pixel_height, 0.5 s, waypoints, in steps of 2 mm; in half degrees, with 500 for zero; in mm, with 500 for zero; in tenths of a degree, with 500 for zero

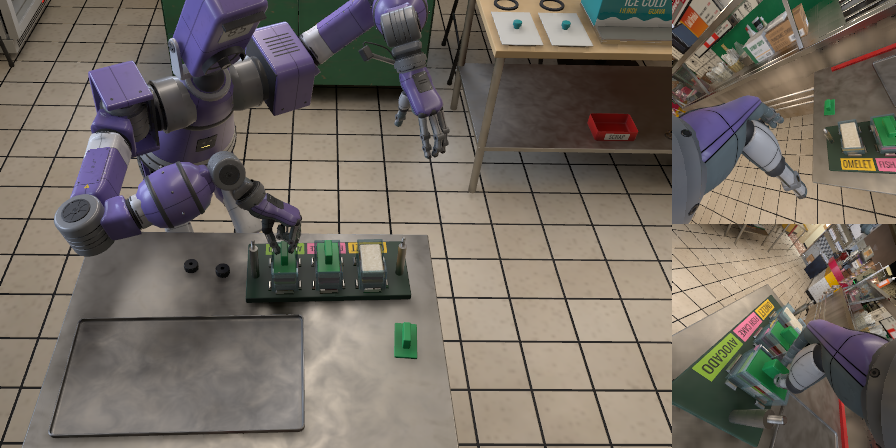R -82 1095 1039, 4 96 -26, 100 -2 9, 5, tips 15 33 124, 15 61 125, 7 45 63, -10 43 56. L 185 887 1165, 0 100 0, -50 0 87, 96, tips 15 12 123, 21 -106 124, 4 -106 125, -13 -107 122. Base. Camera 2019, 2 70 71, 100 -3 0

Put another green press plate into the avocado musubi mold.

R283247462500500500507t501496500i499505500m500500502r500499502 L413136566 B500500500
